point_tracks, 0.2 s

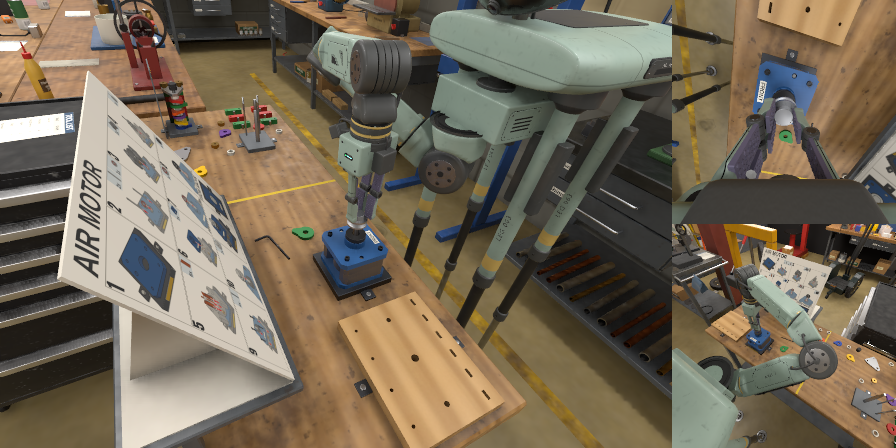R 42 -28 631, -7 77 64, -75 38 -54, 21. Base. Camera 524, 7 -77 -64
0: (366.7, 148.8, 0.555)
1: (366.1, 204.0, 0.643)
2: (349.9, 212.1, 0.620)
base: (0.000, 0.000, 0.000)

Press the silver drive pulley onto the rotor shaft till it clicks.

0: (366.4, 150.4, 0.557)
1: (361.8, 207.4, 0.639)
2: (354.0, 211.3, 0.628)
